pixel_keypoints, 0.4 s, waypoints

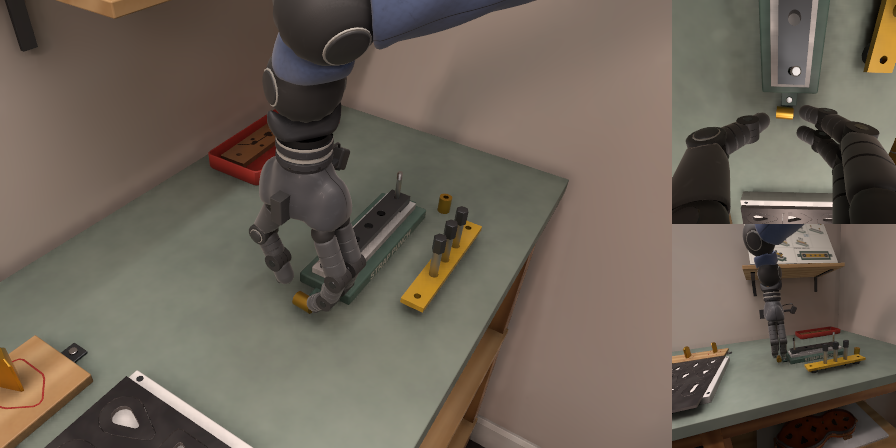R -40 70 701, -4 78 62, 82 38 -42, 37, tips 0 -30 177, 15 29 178, -15 29 178. Base. Camera 1403, 4 -78 -62

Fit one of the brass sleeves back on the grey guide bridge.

R468487517449584516488615513t500501500i500500500m500500500 B500500500
